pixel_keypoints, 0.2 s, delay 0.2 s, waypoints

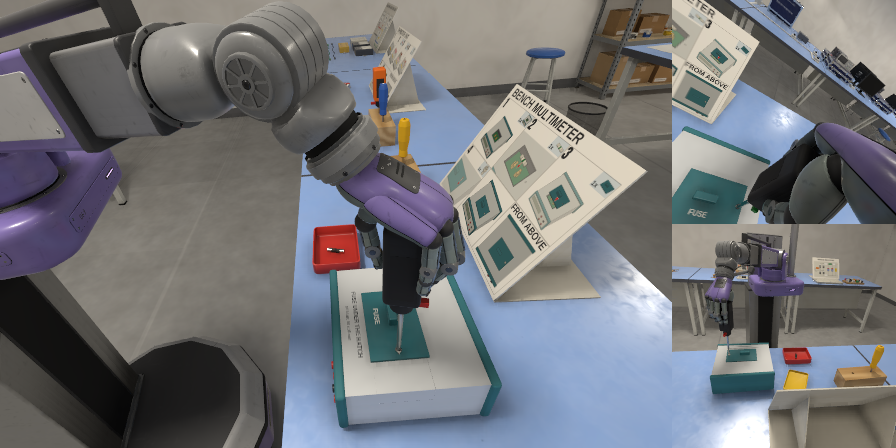R 76 40 362, 5 78 63, 97 11 -21, 36, tips 15 20 122, 21 71 123, 4 71 123, -13 67 119, -28 66 108. Camera 517, -7 -79 -61

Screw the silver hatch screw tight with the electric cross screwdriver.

R580413511549555503588563511t502538484i500477494m500487496r501495500
